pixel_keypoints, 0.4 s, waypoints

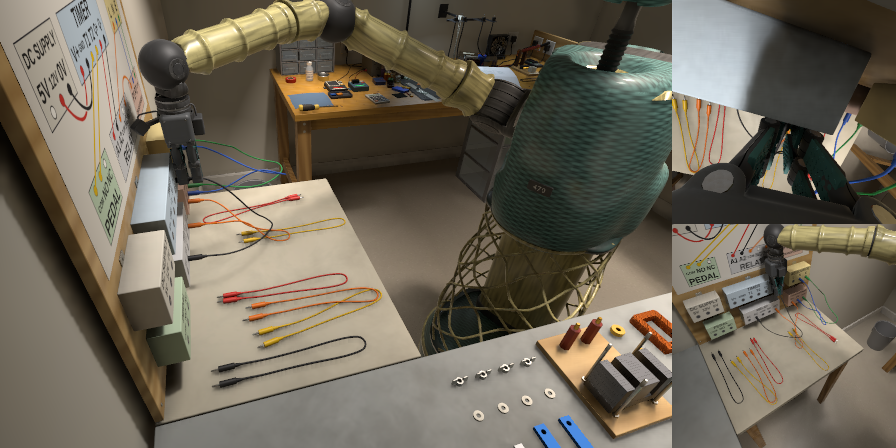R -322 -110 867, -2 79 61, -29 -59 76, 10. Base. Camera 676, 3 -80 -61

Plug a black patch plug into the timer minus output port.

R342348501354433494353418507 B500500500
